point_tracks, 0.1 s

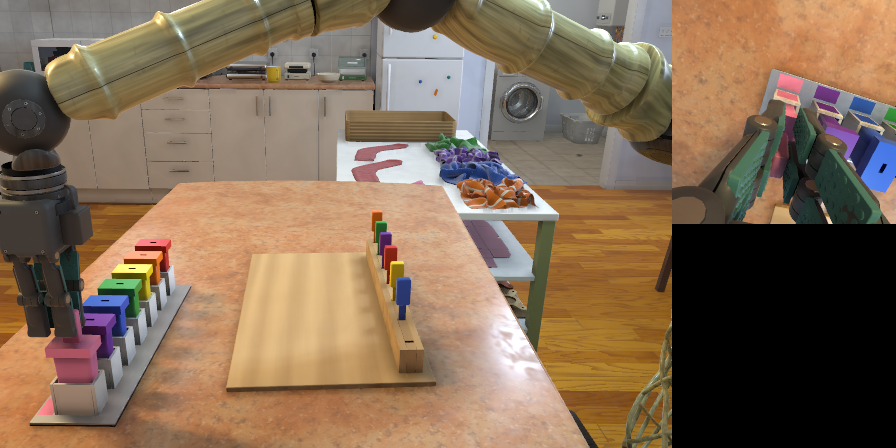R -319 107 665, -1 95 32, 0 -32 95, 11. Base. Camera 454, 1 -94 -34
0: (39.1, 216.4, 0.627)
1: (48.7, 323.0, 0.651)
2: (60.9, 310.4, 0.680)
base: (0.000, 0.000, 0.000)

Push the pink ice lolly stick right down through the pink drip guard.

0: (38.6, 217.8, 0.628)
1: (45.7, 327.0, 0.646)
2: (62.9, 309.2, 0.686)
